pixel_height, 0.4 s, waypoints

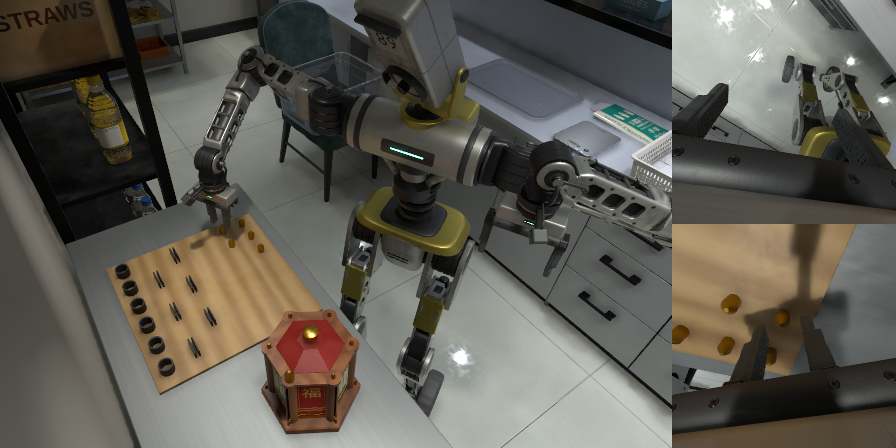R -300 951 1005, 0 100 0, -90 0 44, 35. L 349 656 612, 0 100 0, -88 0 48, 110. Base. Camera 1010, 2 69 72, 100 -3 0

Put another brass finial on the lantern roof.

R222227030500500500500 L514256354 B500500500
